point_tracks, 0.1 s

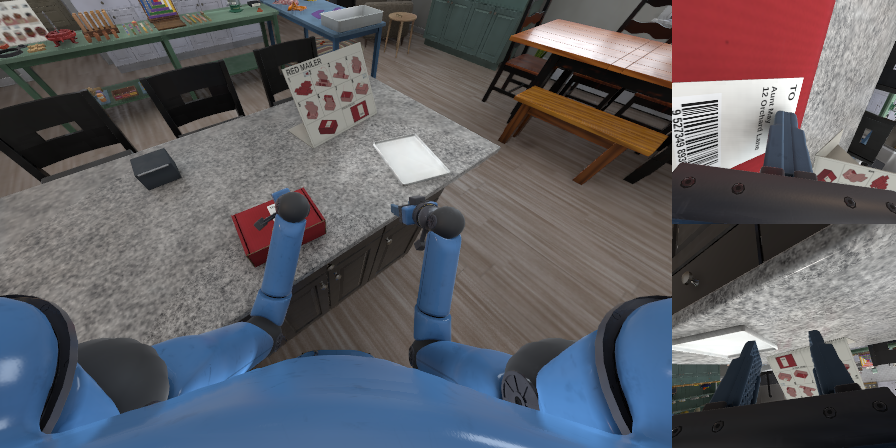R 217 -55 730, -16 -23 96, -97 19 -12, 50. L -180 -62 743, -35 -10 93, -35 -91 -23, 0. Base. Head 0 55. Camera 1682, 0 -57 -82
0: (421.2, 213.1, 0.615)
1: (411.7, 204.2, 0.734)
2: (391.4, 208.0, 0.726)
10: (286.0, 205.4, 0.631)
11: (279.4, 201.6, 0.741)
12: (281.8, 207.2, 0.745)
base: (0.000, 0.000, 0.000)
head: (0.001, 0.961)

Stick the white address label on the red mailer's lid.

0: (420.9, 212.7, 0.616)
1: (411.4, 203.9, 0.735)
2: (391.2, 207.7, 0.727)
10: (283.7, 201.0, 0.643)
11: (277.4, 198.1, 0.753)
12: (279.9, 203.6, 0.757)
